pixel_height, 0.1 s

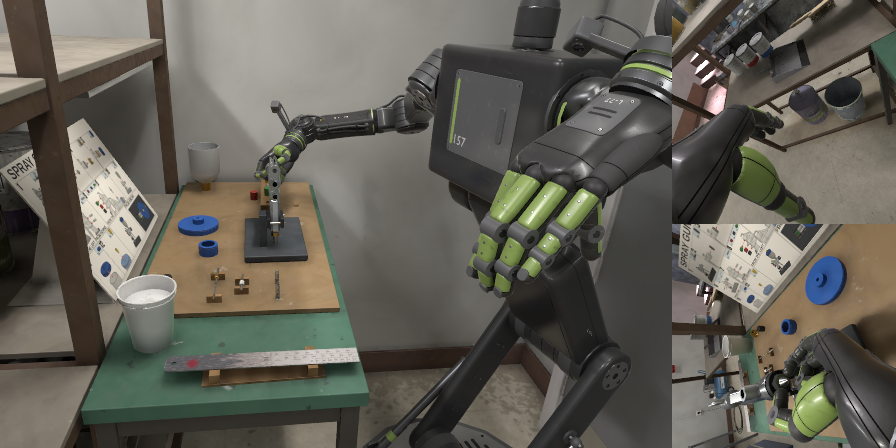R -135 360 1144, 16 -1 -99, -77 62 -13, 8, tips 18 30 106, 18 63 108, 7 44 71, -10 40 63, -21 39 57. L 177 181 365, 0 100 0, 92 0 39, 96, tips 15 12 123, 21 -106 124, 4 -106 125, -13 -107 122, -28 -104 102. Base. Camera 534, 2 40 92, 100 -4 0

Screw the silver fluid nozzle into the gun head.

R273168174500500500492t500503499i501495499m500500498r500500498l501501497 L539256352 B500500500
